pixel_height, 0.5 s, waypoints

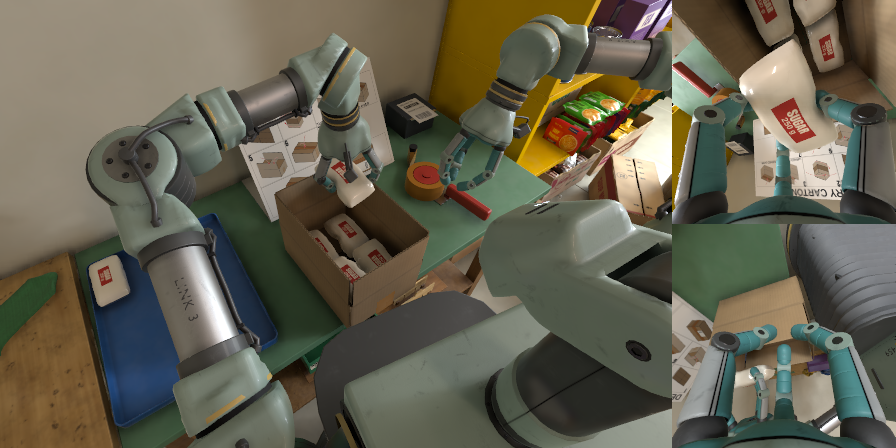R 215 476 491, -35 91 -24, -13 -30 -94, 20, tips 0 -18 146, 16 9 147, -15 9 147. L 17 483 514, 10 98 18, -80 19 -57, 63, tips 0 43 147, 31 -20 147, -32 -20 147. Base. Camera 733, -1 78 63, 100 2 0

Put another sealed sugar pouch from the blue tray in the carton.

R453178258500500500500t500500500i500500500m500500500 L348201164500500500485t500496499i498503499m502502500 B500500500
